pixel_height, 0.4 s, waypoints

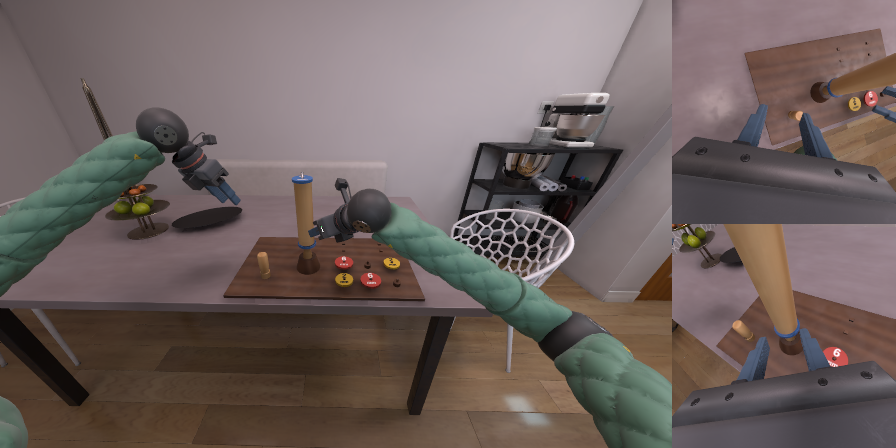R -42 301 543, -52 56 64, 78 0 63, 44. L -299 227 587, 30 87 38, 87 -9 -48, 46. Camera 492, 0 46 89, 100 0 0

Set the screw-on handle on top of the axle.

R316251103511500509500 L250220207462476523500
